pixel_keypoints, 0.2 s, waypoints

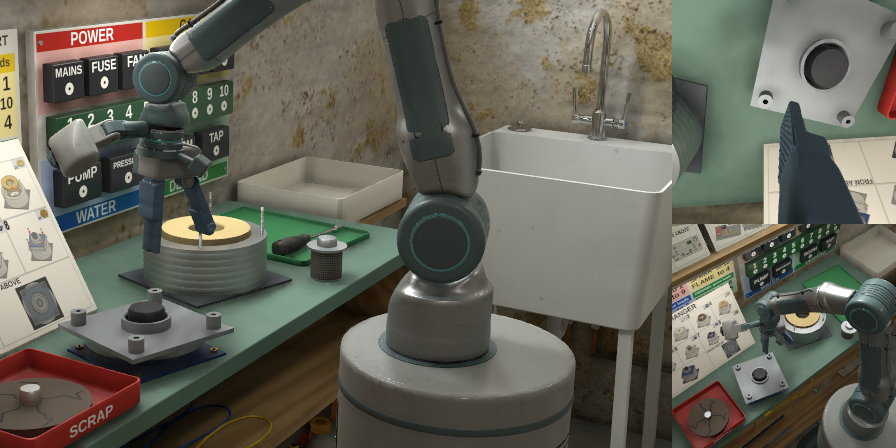R -270 29 1650, -10 97 22, -69 9 -72, 88. Base. Camera 632, 4 -96 -27

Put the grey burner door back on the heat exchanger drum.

R311439470333555470274565468 B500500500
